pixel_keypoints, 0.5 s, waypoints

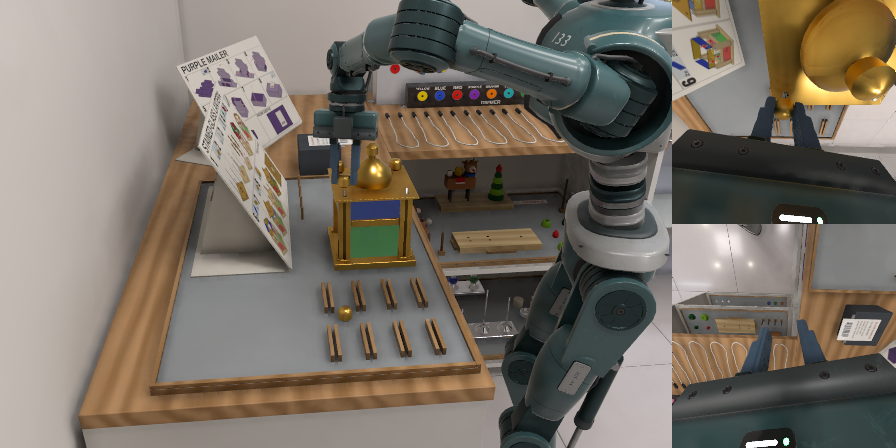R 225 -372 1535, 1 89 46, -94 17 -30, 34. L 15 -85 1173, -3 96 27, 99 7 -16, 23. Base. Camera 665, -1 -89 -46

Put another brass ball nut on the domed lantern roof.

R595189500 L510341505517439505498437504 B500500500
